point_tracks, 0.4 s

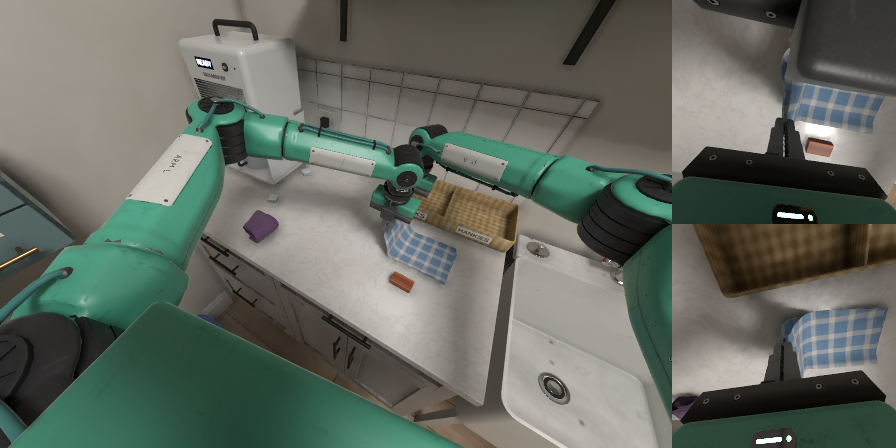R 205 -56 705, -10 70 71, 83 44 -33, 3. L 145 9 646, 0 62 78, 83 43 -34, 3. Base. Head 22 46. Camera 576, 0 -69 -72
0: (414.9, 171.3, 0.620)
1: (398.2, 203.3, 0.709)
2: (405.0, 206.3, 0.701)
10: (395.3, 195.8, 0.552)
11: (390.3, 228.0, 0.642)
12: (382.7, 224.4, 0.650)
base: (0.000, 0.000, 0.000)
head: (0.384, 0.803)

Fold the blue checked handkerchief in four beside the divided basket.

0: (416.0, 171.6, 0.619)
1: (398.6, 203.3, 0.708)
2: (406.2, 206.8, 0.700)
10: (396.4, 196.2, 0.550)
11: (391.3, 228.4, 0.640)
12: (383.3, 224.6, 0.648)
head: (0.382, 0.803)
